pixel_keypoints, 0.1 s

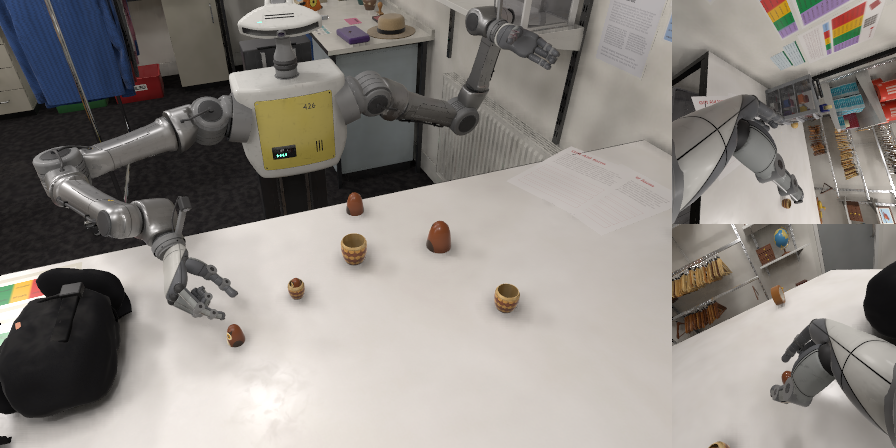R -211 148 954, 84 51 16, -23 60 -77, 26, tips 14 22 134, 16 81 135, 7 47 80, -11 44 71. L 503 -452 1288, -13 53 -84, -93 -36 -9, 104, tips 9 10 133, 25 -112 135, 6 -113 135, -11 -113 131. Base. Camera 1715, -5 -80 -60

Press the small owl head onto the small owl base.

R327587500388621497376650493t500500500i500500500m500500500r500500499 L685220500672221500715249500 B500500500
